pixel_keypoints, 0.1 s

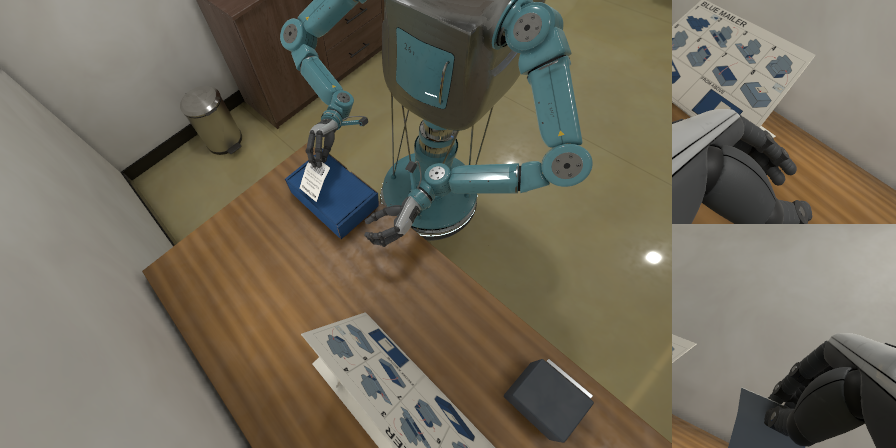R -47 -170 987, -12 99 4, -51 -3 -86, 0, tips 16 42 123, 21 53 125, 4 52 124. L 91 10 939, -89 23 39, 1 -86 52, 28, tips 15 -26 124, 21 -69 126, 4 -69 125. Base. Camera 960, -14 -46 -88

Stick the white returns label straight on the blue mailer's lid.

R487346499484410500480408500t501509497i499494498m500496498 L576490500533492502533519498t500500500m500499500 B494493489
